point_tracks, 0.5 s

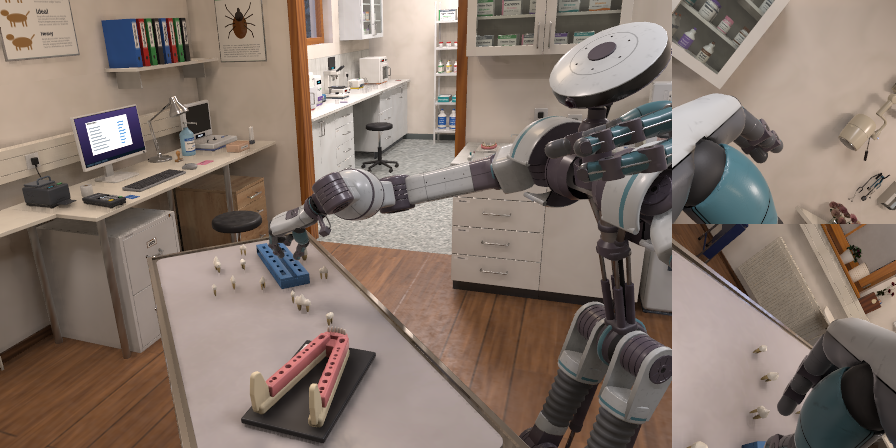R -130 81 1551, -2 71 70, -99 -13 10, 10, tips 21 36 153, 23 79 155, 9 54 93. L 257 -78 604, -96 21 19, 16 -17 97, 119, tips 21 14 152, 30 -130 154, 6 -130 154. Base. Camera 740, -5 -94 -33
0: (286.0, 221.2, 1.467)
1: (293.1, 253.0, 1.550)
2: (282.4, 251.5, 1.553)
3: (0.021, 0.036, 0.153)
4: (0.023, 0.079, 0.155)
5: (0.009, 0.054, 0.093)
10: (695.3, 122.7, 0.582)
11: (559.3, 147.6, 0.672)
12: (593.2, 153.1, 0.537)
13: (0.021, 0.014, 0.152)
14: (0.030, -0.130, 0.154)
15: (0.006, -0.130, 0.154)
base: (0.000, 0.000, 0.000)

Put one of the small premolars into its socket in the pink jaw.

0: (286.5, 223.7, 1.469)
1: (294.1, 254.5, 1.554)
2: (283.2, 253.0, 1.557)
4: (0.023, 0.080, 0.155)
10: (694.9, 123.4, 0.582)
11: (559.0, 148.3, 0.672)
12: (592.8, 154.0, 0.537)
